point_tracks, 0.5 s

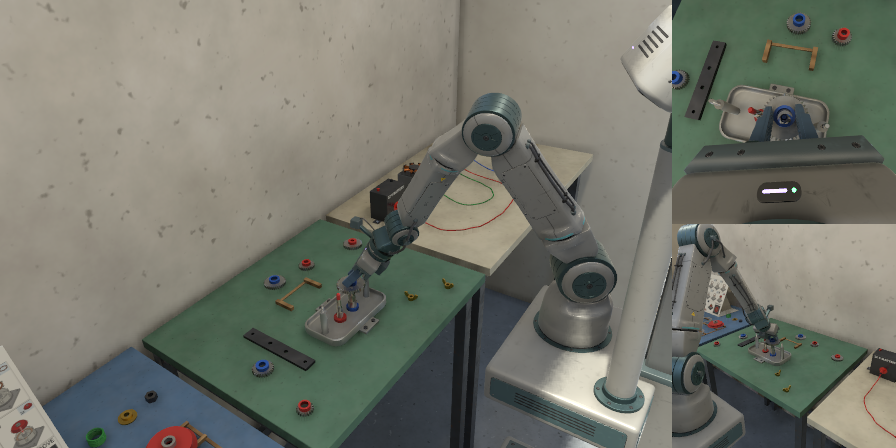R 38 139 1469, -52 59 62, 37 -50 79, 31. Base. Camera 970, -7 -86 -50
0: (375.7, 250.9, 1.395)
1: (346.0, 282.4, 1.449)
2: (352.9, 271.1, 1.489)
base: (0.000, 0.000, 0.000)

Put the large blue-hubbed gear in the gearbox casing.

0: (376.8, 266.1, 1.416)
1: (349.5, 293.1, 1.482)
2: (352.2, 288.6, 1.498)
